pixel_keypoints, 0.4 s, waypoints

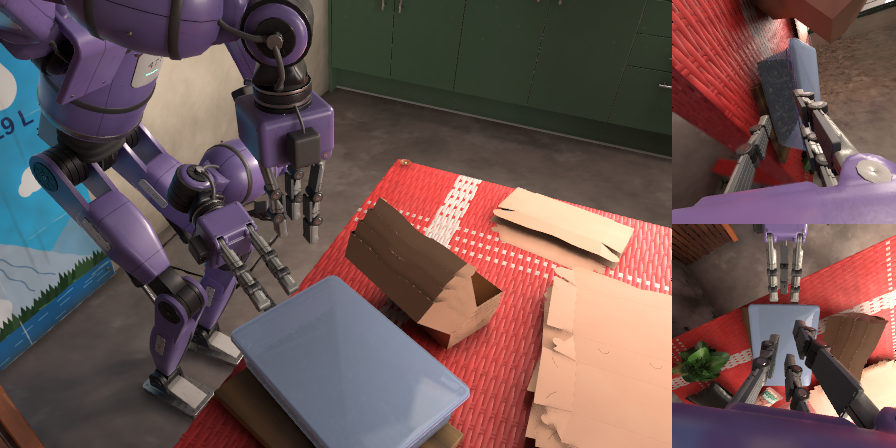R -58 -7 720, 0 78 62, 88 -29 37, 16. L -104 116 888, 60 72 -36, 22 -57 -79, 40. Camera 1459, 0 -78 -62

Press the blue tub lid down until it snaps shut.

R455392506 L394526500436594500431621500
